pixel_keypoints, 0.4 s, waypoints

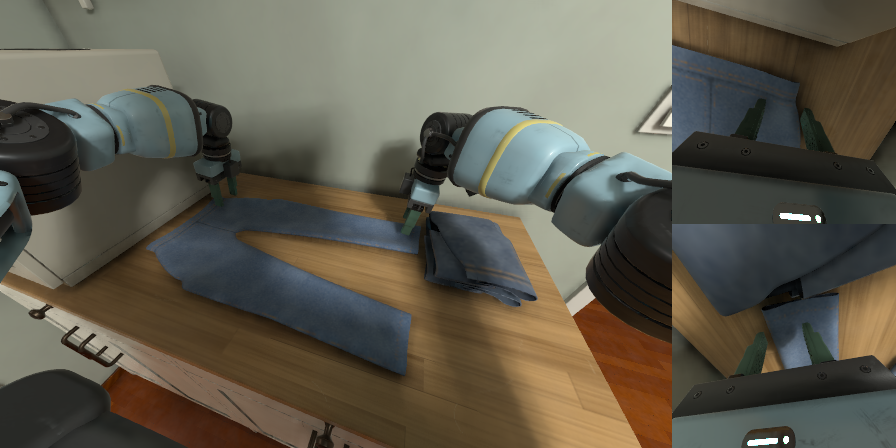R 171 -5 535, -13 74 66, -31 60 -74, 50. L -311 -79 635, -14 74 65, 30 -60 74, 50. Base. Camera 1244, 0 -78 -63

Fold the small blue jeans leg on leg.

R590430501571484502569510502 L382400503397450498384467508 B500500500
